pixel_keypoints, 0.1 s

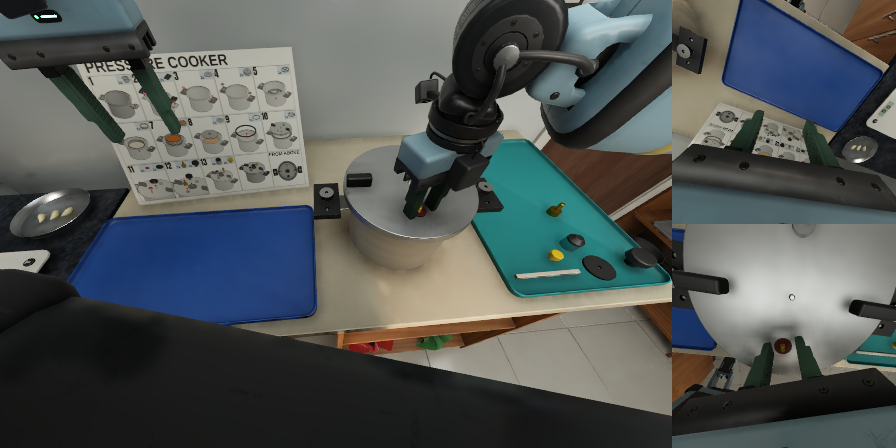R 134 -28 352, 0 59 81, 91 -33 24, 31. L -241 -122 281, 0 60 80, -96 23 -18, 56. Base. Camera 423, 0 -60 -80

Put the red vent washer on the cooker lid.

R618361479570477482599460487 L208148499 B500500500
